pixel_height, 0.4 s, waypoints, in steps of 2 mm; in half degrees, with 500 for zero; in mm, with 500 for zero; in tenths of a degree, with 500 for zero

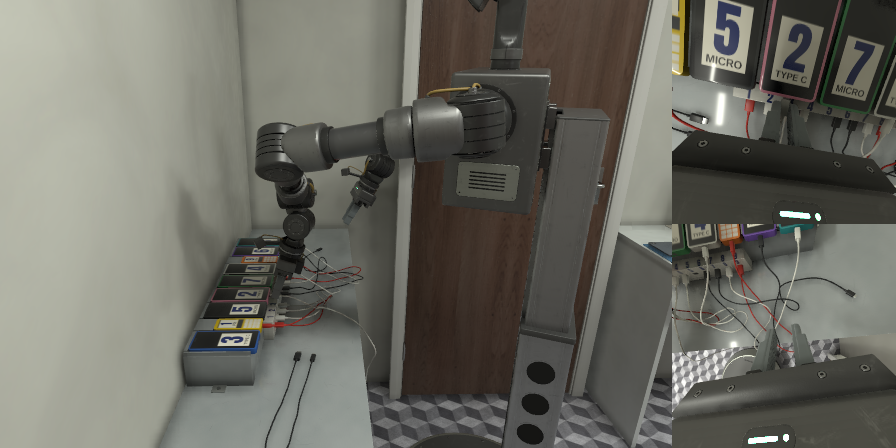R 35 517 1466, -50 86 -6, -12 0 99, 22. L -162 606 1128, -33 95 -1, -1 0 100, 11. Base. Camera 1502, 0 34 94, 100 0 0

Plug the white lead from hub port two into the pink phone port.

R345218492500500500500 L272291448500499502489 B500500500
